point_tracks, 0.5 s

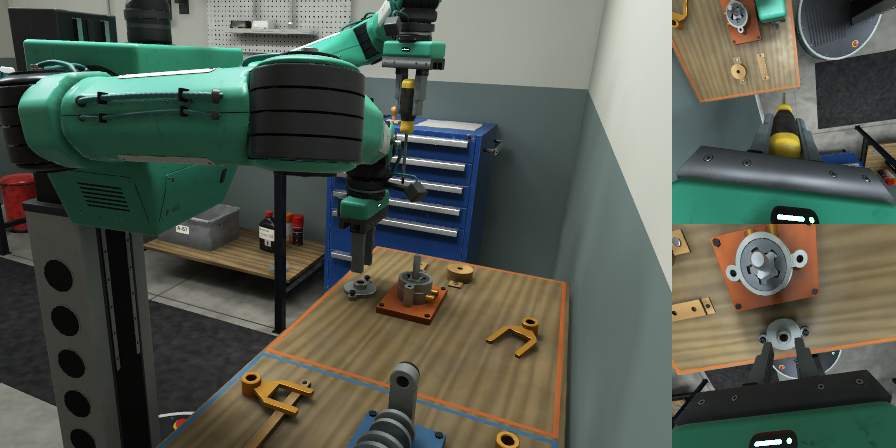R 45 65 878, -4 95 32, -42 27 -87, 30. L 141 -223 971, -3 95 32, -72 -25 65, 29. Base. Camera 398, 4 -95 -32
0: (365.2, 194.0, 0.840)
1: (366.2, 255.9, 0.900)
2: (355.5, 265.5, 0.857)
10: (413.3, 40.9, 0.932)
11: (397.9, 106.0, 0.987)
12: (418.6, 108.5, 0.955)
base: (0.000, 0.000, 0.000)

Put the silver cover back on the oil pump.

0: (364.1, 213.4, 0.851)
1: (365.1, 273.2, 0.911)
2: (354.2, 283.5, 0.868)
10: (413.3, 40.8, 0.932)
11: (403.9, 106.6, 0.978)
12: (412.4, 107.6, 0.965)
